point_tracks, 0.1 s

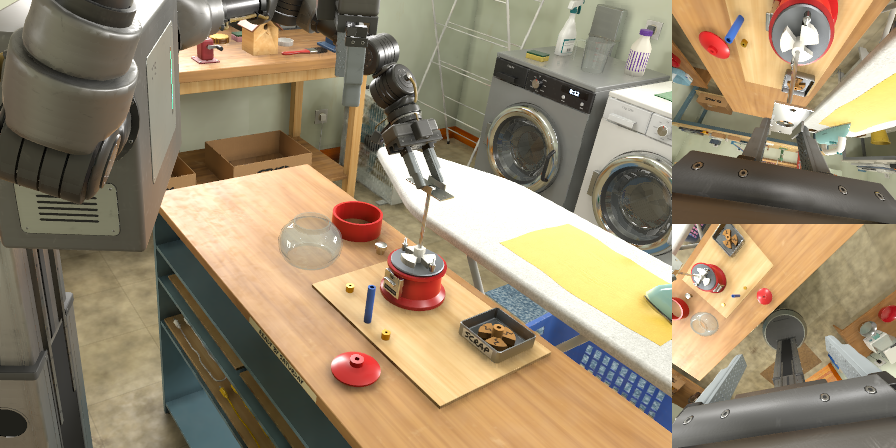R 14 -183 841, -8 87 49, 7 49 -87, 110. L 186 -88 1316, 33 93 -15, 83 -21 52, 37. Base. Camera 828, 8 -87 -49
0: (355.1, -18.1, 0.782)
1: (341.7, 65.6, 0.897)
2: (350.7, 96.4, 0.784)
10: (407.0, 124.8, 1.334)
11: (438.4, 176.7, 1.331)
12: (416.9, 181.7, 1.301)
base: (0.000, 0.000, 0.000)

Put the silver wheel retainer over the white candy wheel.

0: (355.6, -18.0, 0.783)
1: (342.2, 65.7, 0.898)
2: (351.2, 96.5, 0.785)
10: (405.0, 142.8, 1.354)
11: (435.1, 194.2, 1.349)
12: (415.8, 198.9, 1.322)
